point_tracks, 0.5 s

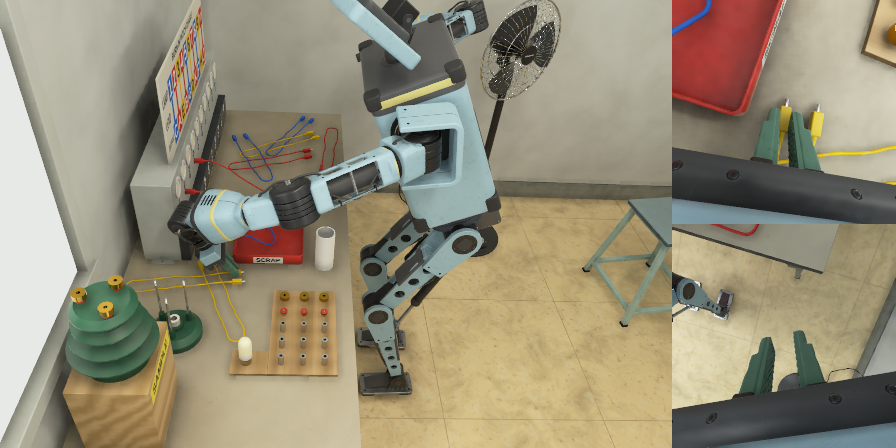R 125 -483 2179, -27 81 52, -50 -58 64, 22. L -271 121 1551, 45 64 62, 15 63 -76, 11. Base. Camera 1117, 6 -77 -64
0: (378.4, 63.0, 2.117)
1: (371.5, 96.1, 2.166)
2: (365.5, 91.2, 2.193)
10: (206.4, 240.7, 1.477)
11: (233.2, 272.7, 1.540)
12: (233.0, 264.7, 1.563)
base: (0.000, 0.000, 0.000)

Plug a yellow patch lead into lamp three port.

10: (219.6, 227.0, 1.437)
11: (246.4, 253.4, 1.520)
12: (243.4, 248.7, 1.534)
